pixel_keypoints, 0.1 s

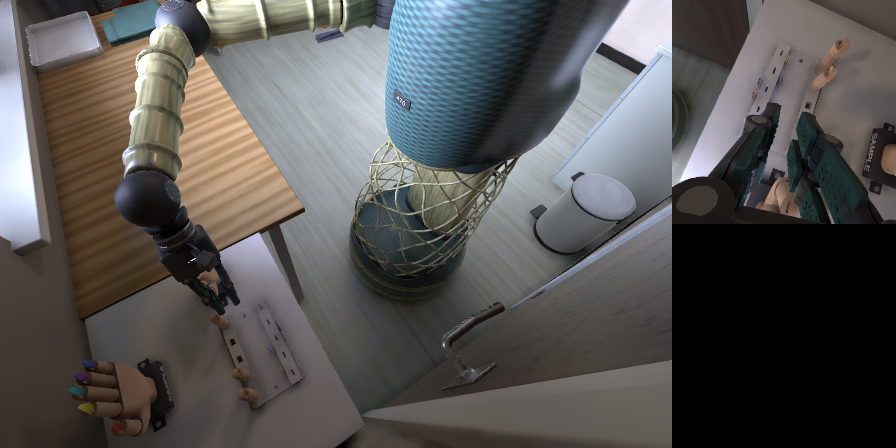R -219 141 615, 29 78 56, -80 52 -30, 19. Base. Camera 759, -2 -52 -86

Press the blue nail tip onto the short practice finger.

R370572512411626509394644509 B500500500
